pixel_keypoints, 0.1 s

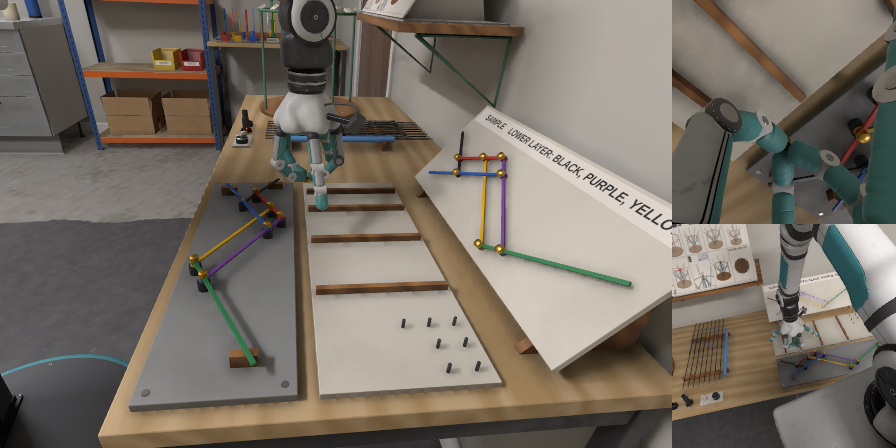R -51 -77 681, -4 87 49, -100 -6 2, 5, tips 0 -10 132, 106 -35 135, 7 9 132, -7 8 132, -102 -33 138. Camera 320, 4 -87 -49

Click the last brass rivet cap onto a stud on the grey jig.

R438327474446435474435433478t500501499i501500500m498499499r502499499l500500500
